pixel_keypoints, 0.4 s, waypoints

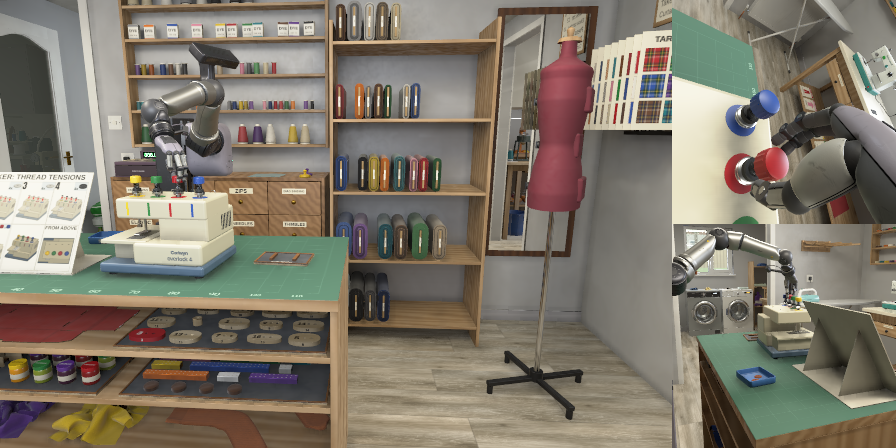R -434 -129 1213, 0 98 22, 65 16 -74, 36, tips 12 15 104, 20 64 106, 6 64 106, -8 34 55. Base. Camera 388, 0 -98 -21

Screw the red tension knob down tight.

R338362500333428483350429517t500504501i500493500m500493500r500500499 B500500500
